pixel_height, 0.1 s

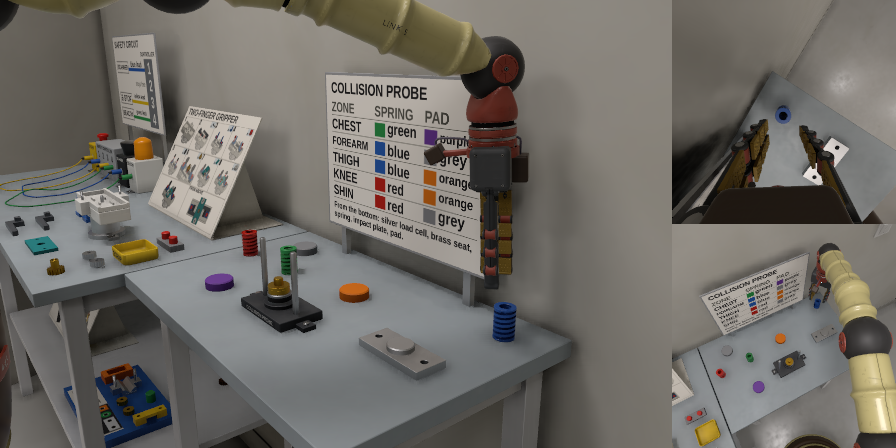R 219 313 817, 5 100 -2, -34 0 -94, 50. Camera 422, -1 28 96, 100 3 0

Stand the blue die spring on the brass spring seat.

R504279092500498498500
